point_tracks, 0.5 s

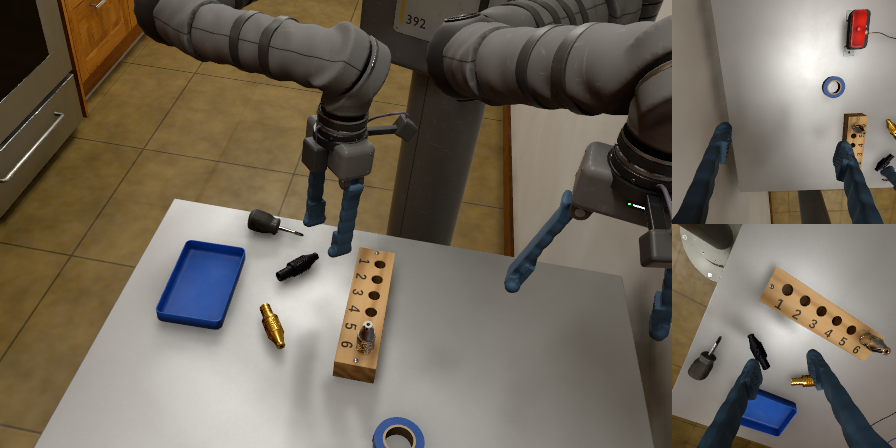R -12 9 937, -11 78 61, 50 58 -65, 56. L 244 73 652, -7 73 68, -92 -30 23, 124. Camera 759, 7 -73 -68
0: (336.2, 157.1, 0.863)
1: (313.4, 213.7, 0.961)
2: (340.3, 245.5, 0.912)
10: (629.9, 205.4, 0.571)
11: (512.2, 274.2, 0.669)
12: (661.4, 322.4, 0.635)

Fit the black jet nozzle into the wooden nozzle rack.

0: (331.7, 159.6, 0.937)
1: (295.7, 215.4, 1.020)
2: (328.2, 243.1, 0.979)
10: (629.7, 205.4, 0.571)
11: (512.1, 274.3, 0.669)
12: (661.5, 322.4, 0.635)
